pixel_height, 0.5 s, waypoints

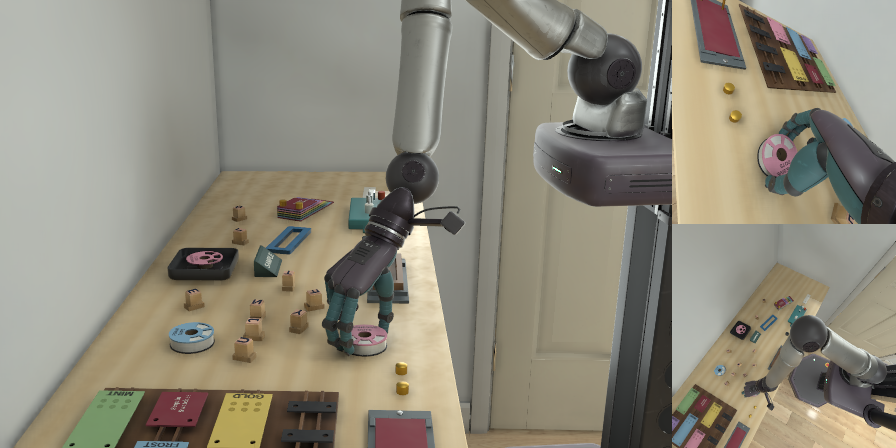R 33 499 988, 0 100 0, -74 0 -67, 60, tips 15 7 124, 24 82 125, 7 82 125, -10 40 66, -22 39 60. Base. Camera 516, 0 32 95, 100 1 0

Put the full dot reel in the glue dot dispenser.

R362329025500500500482t501518499i499490499m500493499r500500495l502501495 B499501500
